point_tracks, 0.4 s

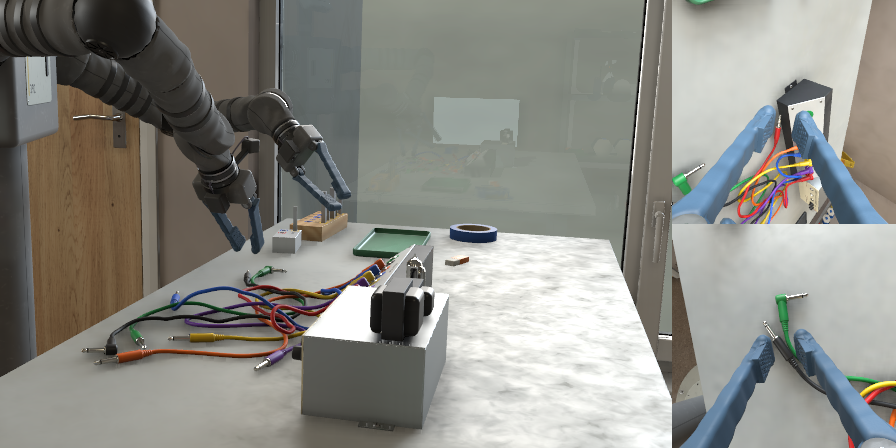R -162 33 1496, 21 71 67, 92 9 -38, 22. L 3 -50 1633, 57 75 -34, 53 -65 -54, 19. Camera 388, 2 -98 -18
0: (226.9, 192.7, 1.416)
1: (236.4, 240.1, 1.504)
2: (256.6, 242.3, 1.488)
10: (303.2, 154.4, 1.674)
11: (341.8, 191.2, 1.623)
12: (331.4, 204.2, 1.644)

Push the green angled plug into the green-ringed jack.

0: (241.4, 211.2, 1.467)
1: (249.7, 255.9, 1.555)
2: (269.5, 258.2, 1.539)
10: (303.2, 154.4, 1.674)
11: (342.6, 190.1, 1.621)
12: (330.6, 205.2, 1.645)
